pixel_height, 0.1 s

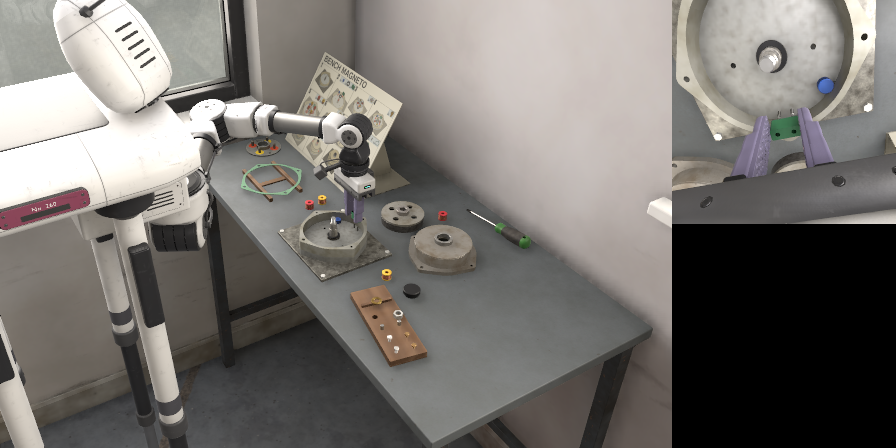R 39 993 1463, 0 100 0, -51 0 86, 28. Base. Camera 1065, 0 57 82, 100 0 0

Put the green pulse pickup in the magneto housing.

R353213070500500500472
